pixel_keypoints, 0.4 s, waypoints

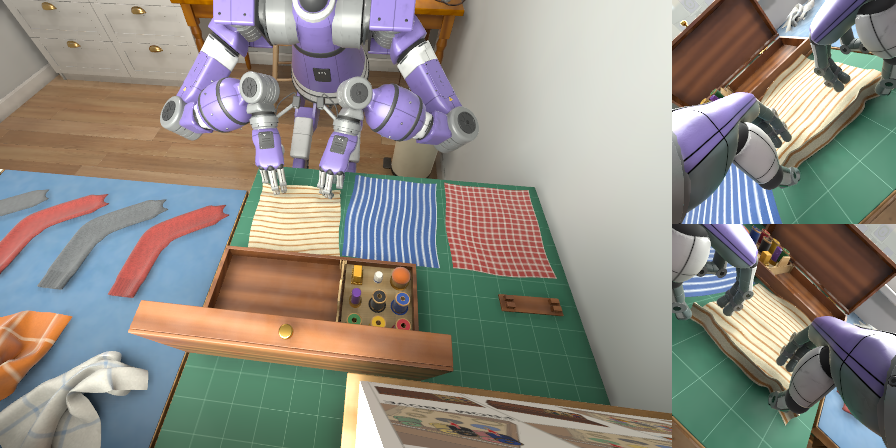R -144 -107 800, 1 63 77, 13 77 -63, 37, tips 15 21 124, 24 73 125, 6 73 125, -10 40 66. L -11 -97 792, -1 63 78, 34 -73 60, 36, tips 15 -21 124, 24 -72 125, 6 -73 125, -10 -40 66. Base. Camera 1379, 0 -59 -81

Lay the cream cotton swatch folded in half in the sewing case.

R432371466439421468440441473t500500500i500501500m500501500r500500500 L495376469498424476490449468t500500499i500500501m500500500r500500499 B500500500
